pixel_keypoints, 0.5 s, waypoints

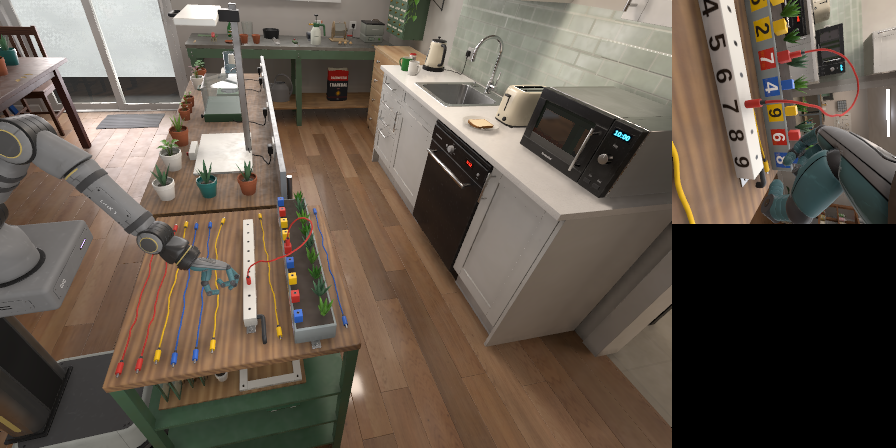R -289 180 858, 25 95 17, 91 -29 30, 12, tips 15 22 90, 14 57 91, 5 37 62. Base. Camera 1595, 6 -78 -63

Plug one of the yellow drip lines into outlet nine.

R369597442368663460381660456t500499500i500500500m500500499 B500500500
